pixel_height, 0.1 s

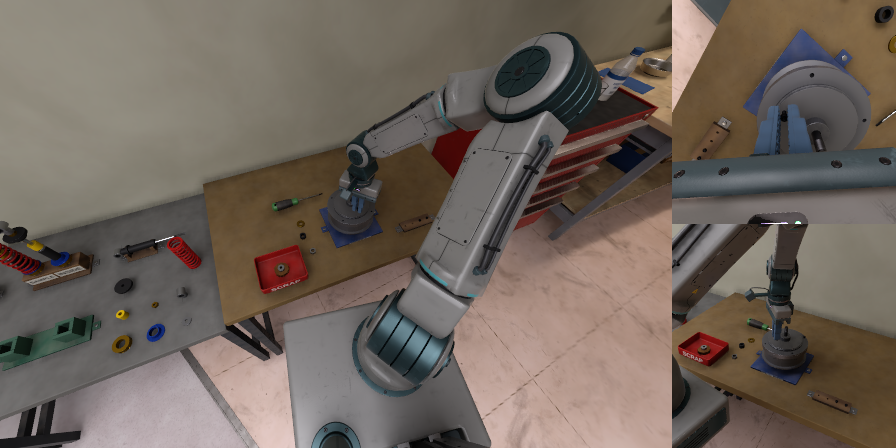R 68 638 501, 0 100 0, -91 0 42, 8. Base. Head -12 55. Camera 797, 0 82 57, 100 0 0

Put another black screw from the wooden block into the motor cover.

R346210149500498501492 B500500500 E500500
